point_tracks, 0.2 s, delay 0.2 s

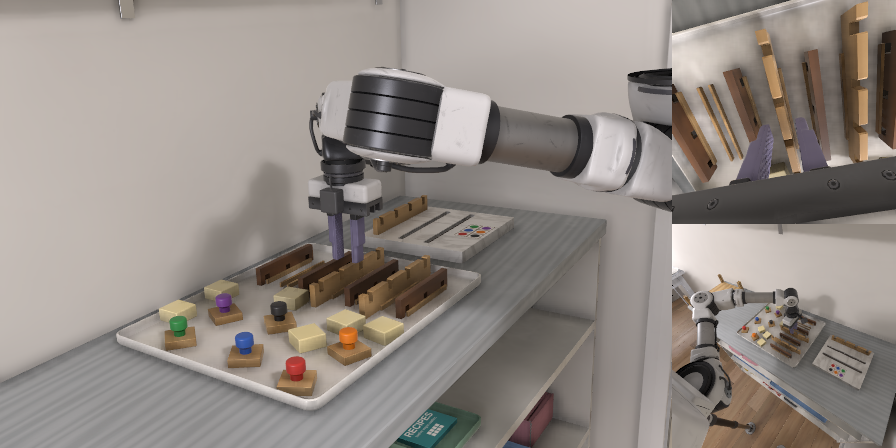R 19 46 1130, 6 96 29, 81 13 -57, 27. Base. Camera 435, -6 -95 -29
0: (342.9, 179.0, 1.095)
1: (335.0, 249.5, 1.143)
2: (359.0, 253.9, 1.116)
base: (0.000, 0.000, 0.000)

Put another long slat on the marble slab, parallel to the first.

0: (343.7, 195.1, 1.103)
1: (342.6, 265.8, 1.143)
2: (352.8, 267.8, 1.132)
